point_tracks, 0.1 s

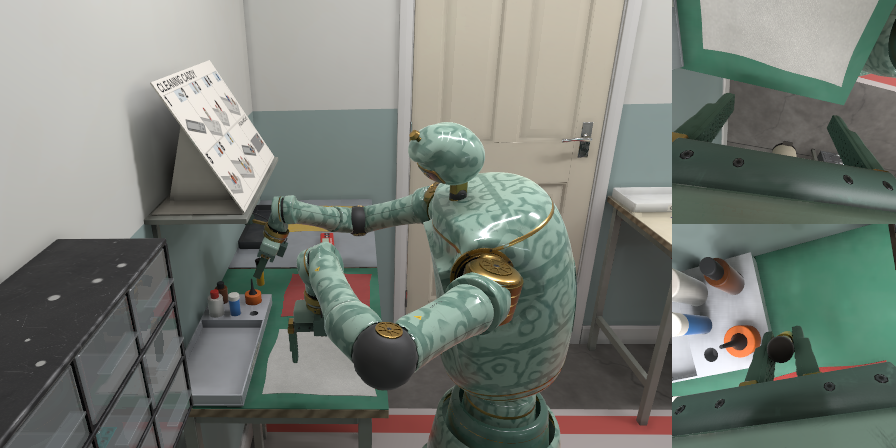R -221 136 1497, -40 83 39, 4 -41 91, 21. L -23 270 1074, 3 92 39, 100 -2 -4, 110. Base. Camera 788, -3 -92 -39
0: (272.8, 235.9, 1.450)
1: (256.7, 273.9, 1.478)
2: (259.2, 267.0, 1.515)
10: (321.4, 304.2, 1.027)
11: (355.4, 354.1, 1.072)
12: (292.3, 354.6, 1.077)
base: (0.000, 0.000, 0.000)

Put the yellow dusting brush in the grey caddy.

0: (280.8, 242.4, 1.412)
1: (264.7, 280.9, 1.442)
2: (266.7, 274.7, 1.474)
10: (321.5, 304.1, 1.027)
11: (355.4, 354.0, 1.072)
12: (292.3, 354.5, 1.077)
